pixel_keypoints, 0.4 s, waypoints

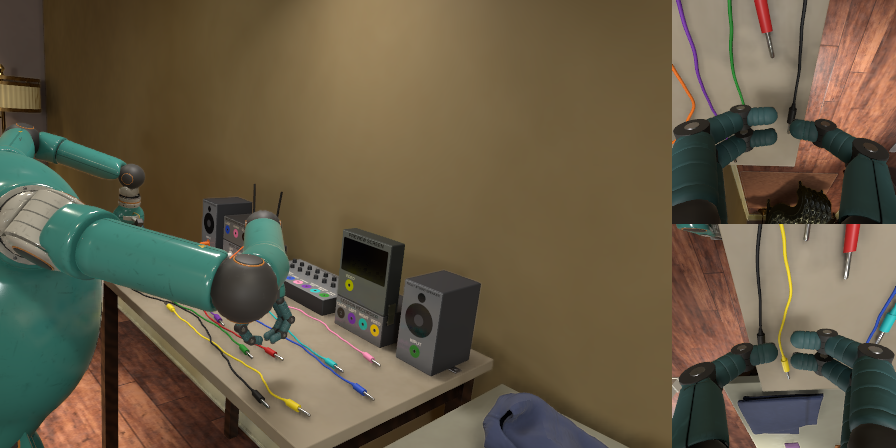R -144 241 1018, 0 99 12, 75 -8 65, 11, tips 0 -14 129, 12 14 130, -12 13 130. L -637 81 1526, -20 93 30, -73 6 -68, 10, tips 0 14 128, 12 -14 130, -12 -13 130. Base. Camera 554, 9 -97 -22

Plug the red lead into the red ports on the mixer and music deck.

R434576586429658584443653586t500499501i500501501m500501501 L312495483302552481314550486t500502501i500500500m500498501 B500500500
